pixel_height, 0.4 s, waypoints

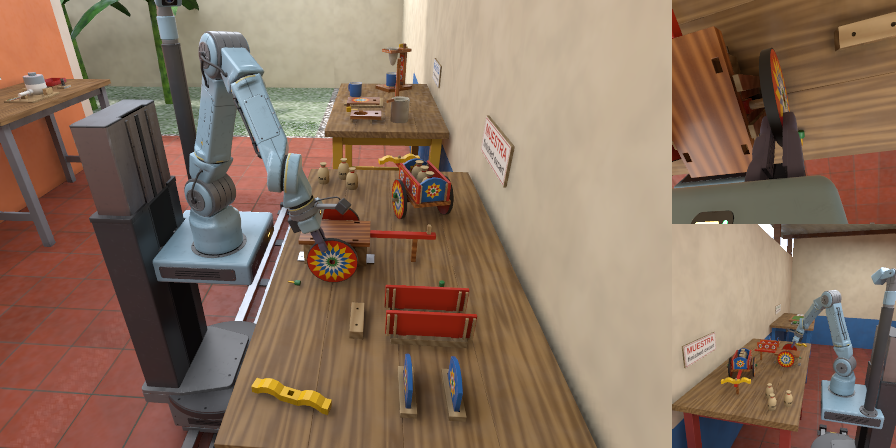R -36 529 827, 39 92 -4, -9 0 -100, 9. Base. Camera 637, -1 50 87, 100 1 0

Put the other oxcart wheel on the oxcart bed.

R323239108500500500491
